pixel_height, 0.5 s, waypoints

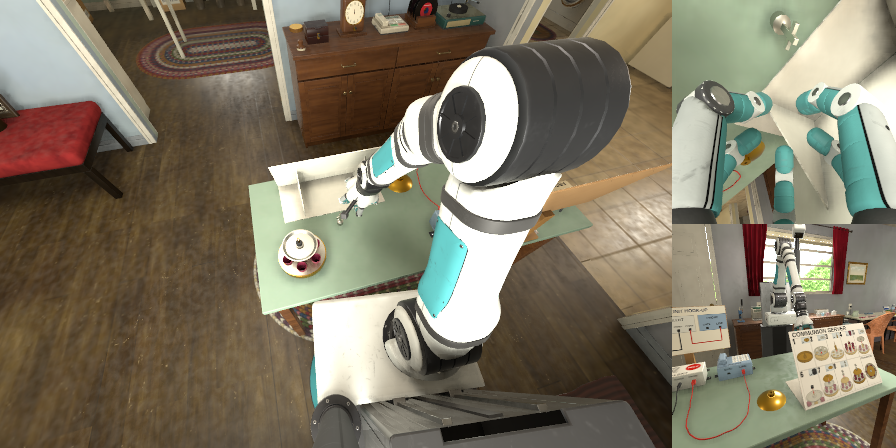R 71 680 526, -10 91 41, 0 -42 91, 44, tips 0 -30 146, 29 -9 147, 18 24 146, -17 24 147, -28 -9 146. Base. Camera 837, 0 85 53, 100 0 0

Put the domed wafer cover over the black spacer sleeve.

R399186113477484479501t500500500i500500500m500500500r500500500l500500500 B500500500
